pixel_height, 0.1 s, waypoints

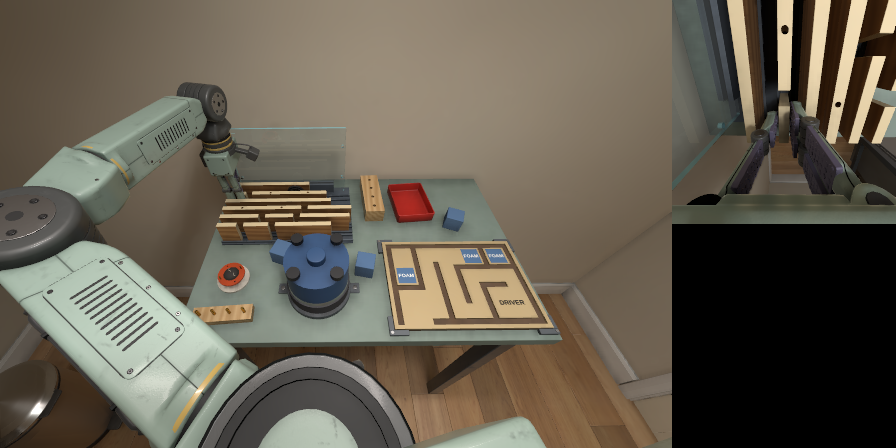R -265 481 529, 0 100 -1, 2 -1 -100, 15. Base. Head -14 49. Camera 542, 0 75 66, 100 0 0

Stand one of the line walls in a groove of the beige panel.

R237193061500501500485 B500500500 E503501
